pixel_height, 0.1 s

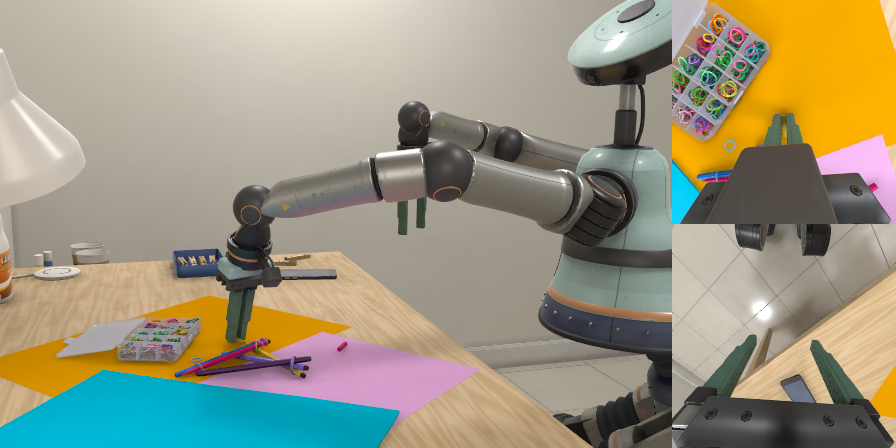R 162 293 1641, 0 100 0, -50 0 -87, 80. L -162 398 1229, -18 95 25, 79 -1 61, 7. Camera 417, 0 17 98, 100 0 0

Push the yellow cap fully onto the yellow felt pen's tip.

R411225124 L235332021502500501493
